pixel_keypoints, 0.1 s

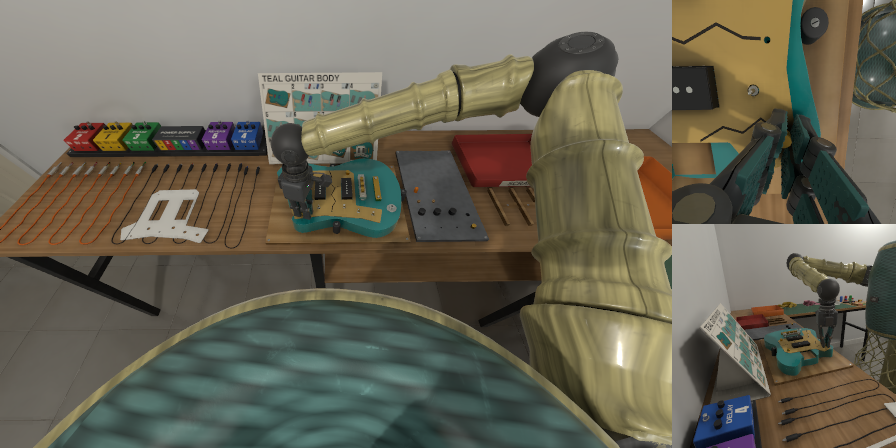R -96 -39 706, 0 57 82, -29 79 -54, 8. Base. Head 7 55. Camera 636, 0 -57 -82

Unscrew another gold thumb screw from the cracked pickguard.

R461435498467475495466482502 B500500500 E500500
